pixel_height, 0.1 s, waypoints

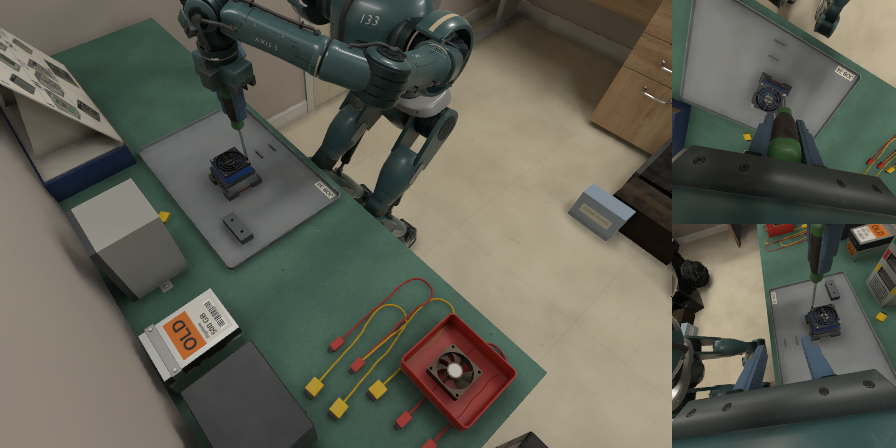R -243 548 845, 46 71 -54, -76 -1 -65, 48. L -211 554 672, -1 100 0, 81 1 -59, 29. Base. Camera 778, -1 82 58, 100 1 0

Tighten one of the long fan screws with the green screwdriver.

R229057231 L233107229501439500471 B500501500
